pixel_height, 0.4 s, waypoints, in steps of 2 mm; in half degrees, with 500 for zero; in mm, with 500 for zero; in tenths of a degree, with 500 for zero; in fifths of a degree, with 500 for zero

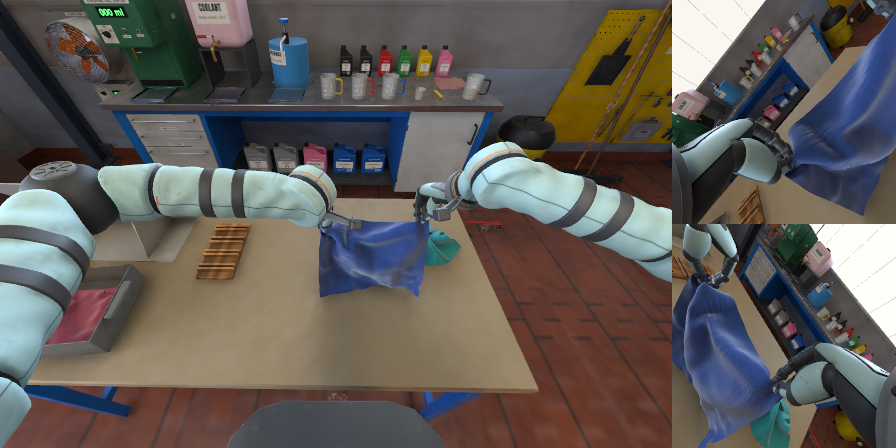R 185 387 381, 0 100 0, -31 0 95, 0, tips 13 39 103, 19 46 105, 2 42 103. L -24 420 383, 0 100 0, -9 0 -100, 0, tips 12 -40 102, 19 -46 104, 4 -48 105. Base. Head 0 45. Camera 1504, 0 72 69, 100 0 0

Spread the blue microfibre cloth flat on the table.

R414205572500515500500t505531480i497476487m503491494 L310213561500495500500t506473482i497520489m500512494 B500500500
